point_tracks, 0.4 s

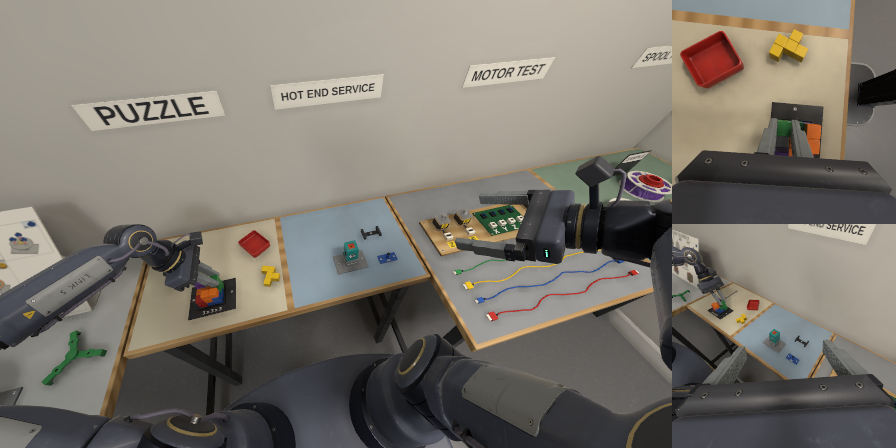R 251 -7 437, -64 -8 76, 59 -68 43, 110. L -339 151 674, 38 52 77, 27 73 -63, 18. Base. Camera 671, 0 -65 -76
0: (566.9, 224.9, 0.345)
1: (461.9, 245.3, 0.409)
2: (487.0, 196.2, 0.465)
10: (174.1, 260.1, 0.582)
11: (212.1, 283.9, 0.661)
12: (212.8, 271.8, 0.686)
base: (0.000, 0.000, 0.000)

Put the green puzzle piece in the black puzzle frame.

0: (566.8, 224.8, 0.346)
1: (461.9, 245.1, 0.409)
2: (487.0, 196.1, 0.465)
10: (174.4, 260.2, 0.582)
11: (212.2, 286.5, 0.657)
12: (213.1, 269.6, 0.691)
